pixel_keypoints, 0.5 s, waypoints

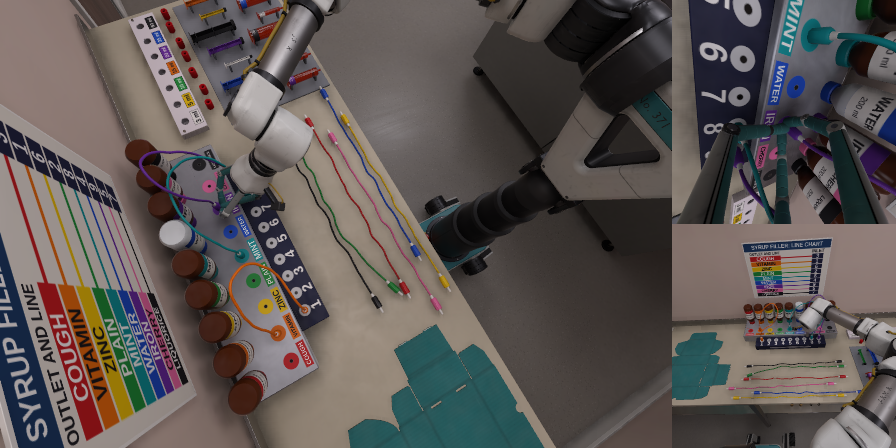R -264 -41 737, -61 36 70, -76 -4 -64, 0, tips 0 3 194, 8 0 198, -8 0 197. Base. Camera 784, 7 -26 -96

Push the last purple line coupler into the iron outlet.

R406438495392473498380472492t500487506i496502502m502503503 B500500500
